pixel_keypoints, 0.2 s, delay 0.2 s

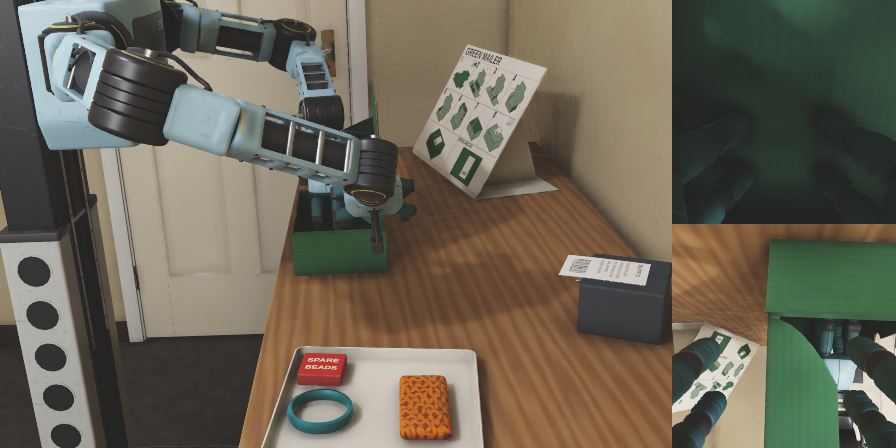R 59 -25 1221, 6 20 98, -99 9 4, 72, tips 19 -45 131, 19 44 131, -19 46 131, -19 -45 131. L -13 12 1473, 5 94 34, -1 34 -94, 39, tips 19 27 131, 19 -28 131, -19 -28 131, -19 29 131. Base. Camera 534, -5 -94 -34

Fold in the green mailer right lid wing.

R547455418583520413515526414t500500500i500500500m500500500r500500500 L477371482488471480485456484t500501500i500500500m500500500r500499500 B500500500
